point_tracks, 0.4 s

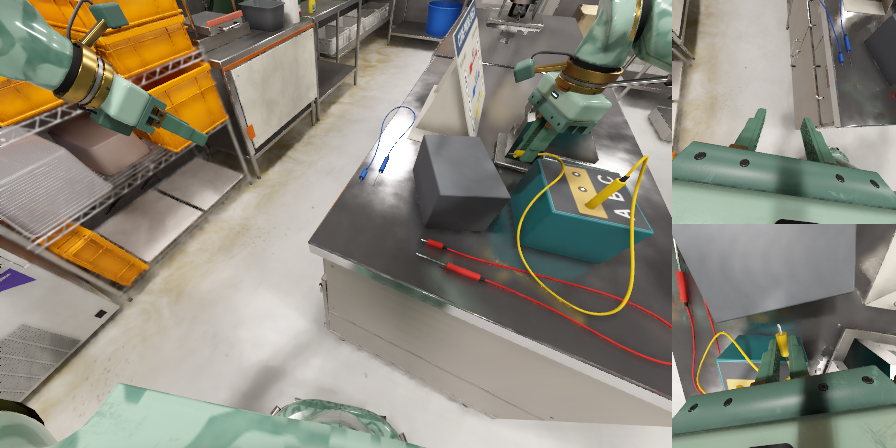R 371 -140 468, -3 61 79, 6 -79 61, 12. L -254 -160 417, 38 13 92, 77 50 -39, 50. Base. Camera 427, 0 -61 -79
0: (576.2, 85.6, 0.373)
1: (529.2, 156.3, 0.458)
2: (522.1, 146.2, 0.478)
10: (99.5, 85.5, 0.307)
11: (199.1, 137.9, 0.403)
12: (177.7, 123.7, 0.430)
base: (0.000, 0.000, 0.000)

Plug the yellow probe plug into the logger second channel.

0: (572.0, 90.8, 0.379)
1: (524.9, 157.6, 0.468)
2: (520.7, 151.4, 0.480)
10: (99.5, 85.6, 0.307)
11: (199.1, 138.0, 0.403)
12: (177.7, 123.8, 0.430)
